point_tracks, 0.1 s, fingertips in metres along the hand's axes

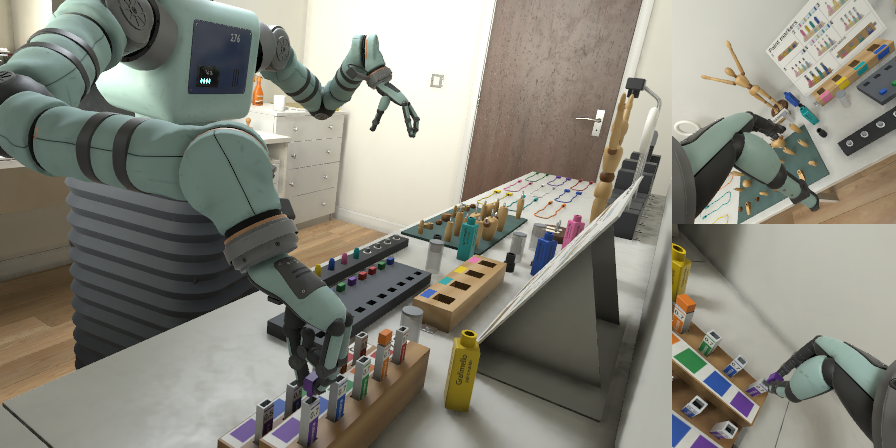R -22 139 453, -7 96 29, 82 22 -53, 0, tips 13 30 105, 14 48 105, 5 38 53. L 137 -228 1225, -10 95 29, -91 -21 36, 81, tips 13 10 103, 18 -89 104, 3 -90 105. Base. Camera 396, 10 -95 -29
0: (319.1, 252.1, 0.418)
1: (301.9, 373.2, 0.458)
2: (319.7, 381.8, 0.447)
3 thumb: (0.013, 0.030, 0.105)
4 index: (0.014, 0.048, 0.105)
5 middle: (0.005, 0.038, 0.053)
10: (398.0, 78.2, 1.190)
11: (372.0, 126.5, 1.243)
12: (411.3, 132.2, 1.207)
13 thumb: (0.013, 0.010, 0.103)
14 index: (0.018, -0.089, 0.104)
15 middle: (0.003, -0.090, 0.105)
base: (0.000, 0.000, 0.000)

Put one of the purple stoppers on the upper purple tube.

0: (319.1, 252.4, 0.420)
1: (302.9, 373.6, 0.459)
2: (320.2, 382.2, 0.448)
3 thumb: (0.015, 0.041, 0.101)
4 index: (0.015, 0.038, 0.101)
10: (398.1, 78.3, 1.190)
11: (372.1, 126.5, 1.243)
12: (411.4, 132.2, 1.207)
